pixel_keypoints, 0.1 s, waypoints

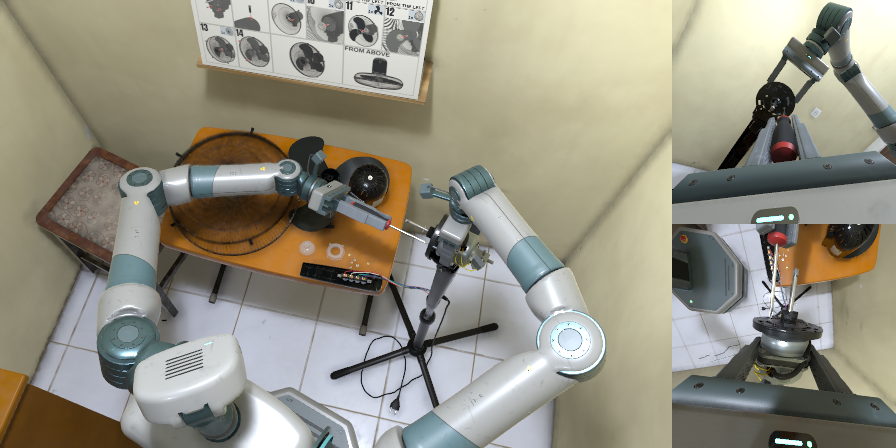R 268 47 1386, 4 44 89, 51 -78 36, 81. L 109 -4 1415, 87 42 -26, -38 24 -89, 30. Base. Camera 2259, -3 -44 -90

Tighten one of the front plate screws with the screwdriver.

R623494500608553501625505499 L503465499545500502550494496 B500500500
